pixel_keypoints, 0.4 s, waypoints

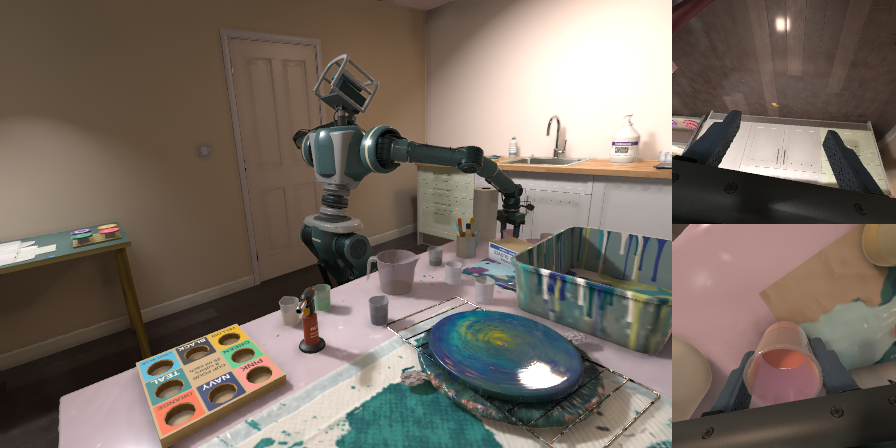R 743 63 1493, 6 96 27, 30 24 -92, 56. L 182 -384 1918, 52 75 42, -40 -22 89, 87. Base. Camera 539, -7 -96 -26

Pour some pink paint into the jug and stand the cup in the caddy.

R673477498665515495677520502 B500500500
